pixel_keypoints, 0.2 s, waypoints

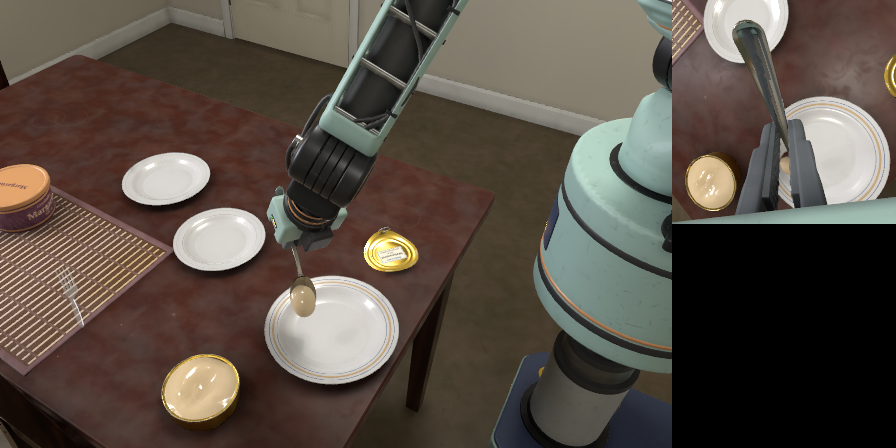R -66 31 804, -27 42 87, 89 -23 39, 8. Camera 1445, 0 -74 -67

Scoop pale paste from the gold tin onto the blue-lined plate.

R491501474453537482466531479
